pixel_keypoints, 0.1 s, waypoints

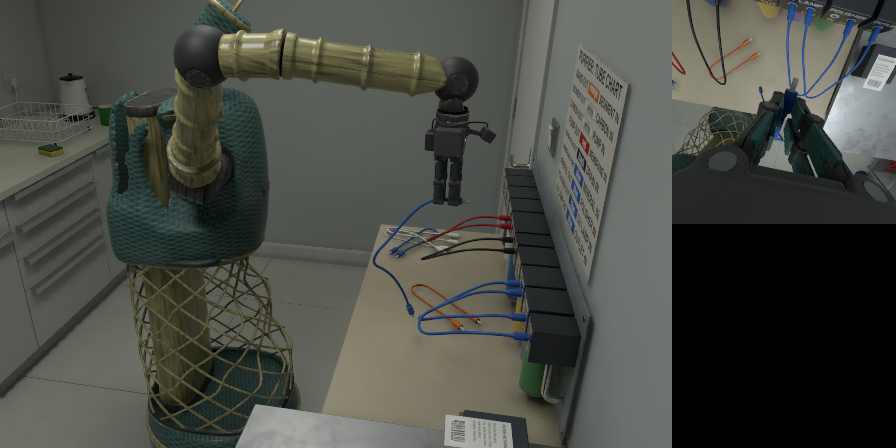R 226 -60 1231, 1 91 41, -28 40 -87, 13. Base. Camera 1688, 0 -91 -41

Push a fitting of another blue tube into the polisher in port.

R616373490612456485612461494 B500500500
